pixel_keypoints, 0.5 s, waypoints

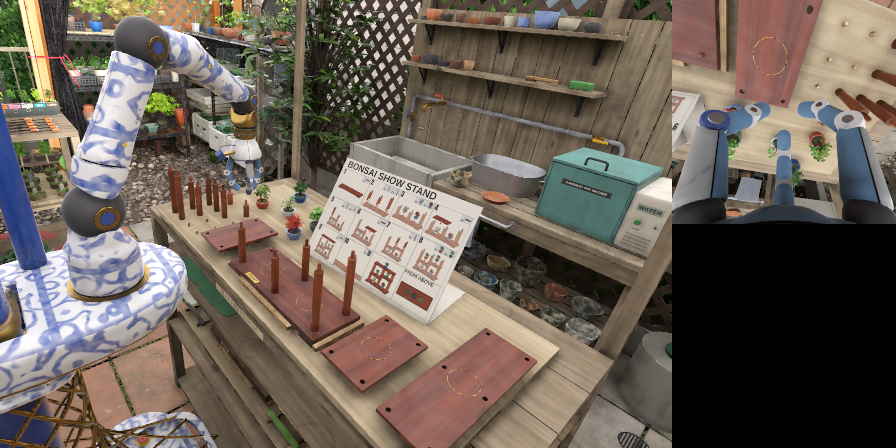R -265 -110 1182, -7 89 45, -42 -44 79, 37, tips 0 -26 146, 23 13 146, -23 13 146. Base. Camera 640, 8 -89 -46

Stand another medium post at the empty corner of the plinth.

R385374575388435572385424574t500501500i500500500m500500500 B500500500
